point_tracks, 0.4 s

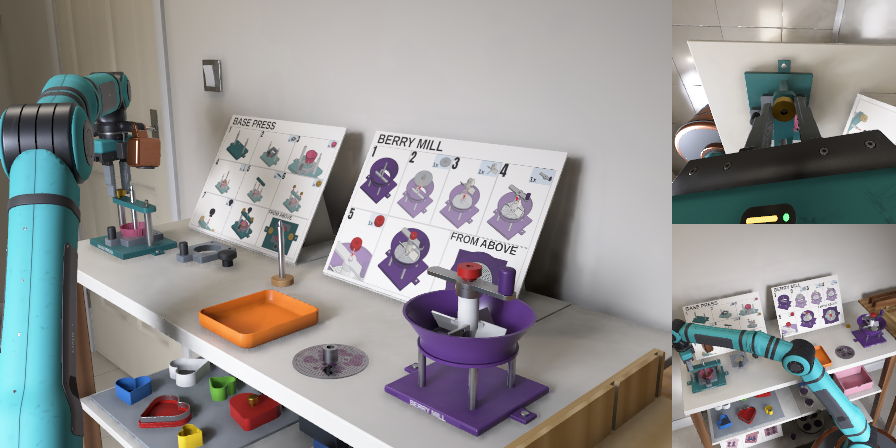R -498 -78 1603, 2 97 26, 56 -23 80, 28. Camera 444, -2 -97 -26
0: (112.8, 136.8, 1.572)
1: (109.7, 191.0, 1.584)
2: (126.7, 187.0, 1.623)

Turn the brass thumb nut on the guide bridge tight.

0: (113.3, 136.6, 1.573)
1: (105.5, 190.5, 1.587)
2: (130.9, 187.0, 1.621)
